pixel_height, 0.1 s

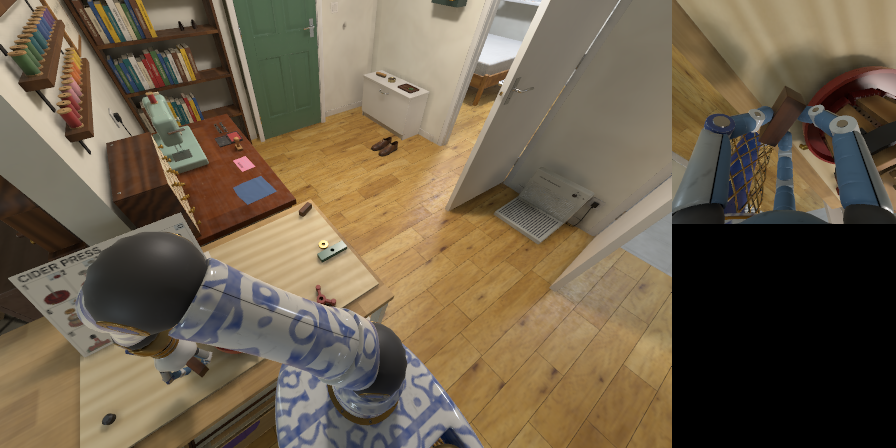R -371 731 161, -1 100 0, 48 0 88, 30, tips 0 -22 146, 20 13 148, -19 13 148. Base. Camera 856, 0 75 66, 100 0 0

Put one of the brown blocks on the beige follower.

R191339176500520500484t500508497i501496500m499496500 B500500500
